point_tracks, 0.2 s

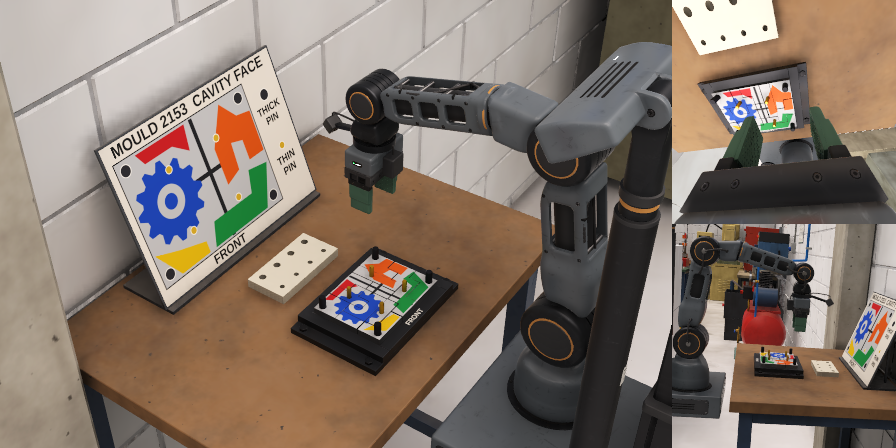R 63 -51 1670, 1 79 62, 59 -50 63, 59. Base. Camera 1165, -2 -79 -62
0: (373.5, 132.3, 1.596)
1: (358.9, 204.1, 1.645)
2: (385.7, 181.3, 1.695)
base: (0.000, 0.000, 0.000)

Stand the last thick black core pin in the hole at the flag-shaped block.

done
